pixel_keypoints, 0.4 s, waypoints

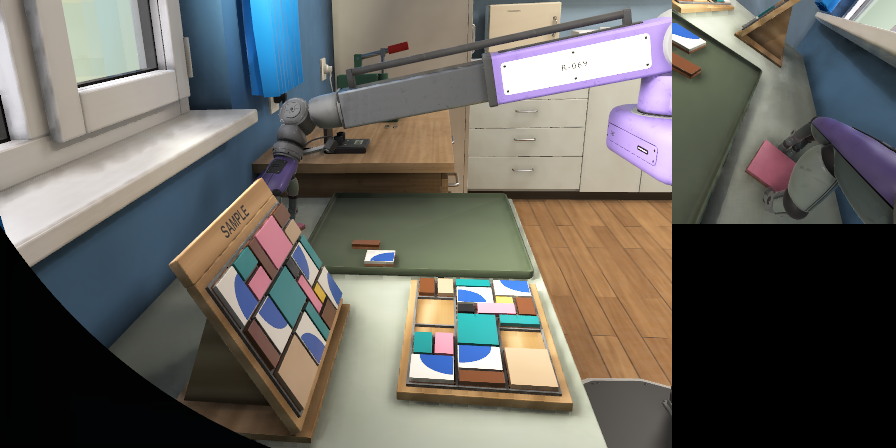R -111 -1 1249, 5 94 34, -47 32 -82, 51, tips 15 14 122, 23 80 123, 6 79 123, -9 31 78, -18 32 70. Base. Camera 1205, -4 -94 -33

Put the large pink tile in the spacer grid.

R441411499452489493438501505t500513498i500493499m500491499r500498493l502499493 B500500500
